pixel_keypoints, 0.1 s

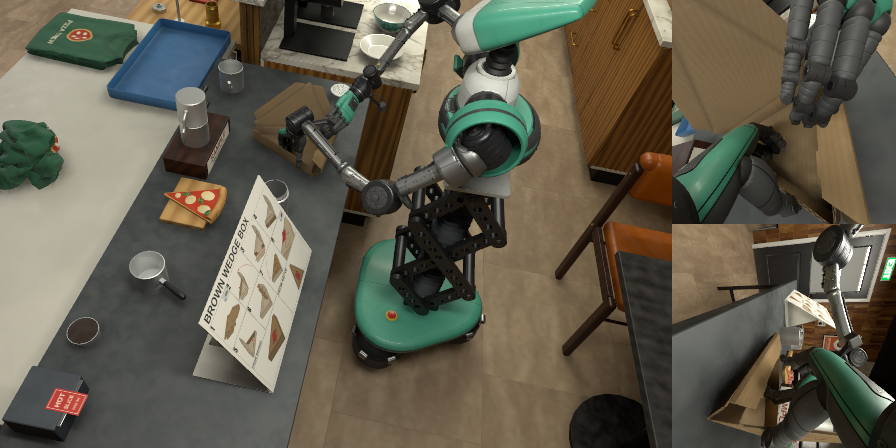R -36 -312 1732, -83 40 39, -1 69 -73, 96, tips 13 -9 122, 21 103 125, 4 106 125, -12 107 122, -28 103 103. L -125 -220 1714, -6 75 66, 25 65 -71, 70, tips 11 -3 124, 21 -90 125, 4 -87 125, -12 -84 122, -28 -85 109. Base. Camera 2096, 10 -63 -77

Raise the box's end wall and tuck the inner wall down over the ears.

R522327508488342499493371506t499501500i500501500m500500500l500502500 L461353508463412507458392504t504498501i500503501m500498500r500500500l500501500 B500500500
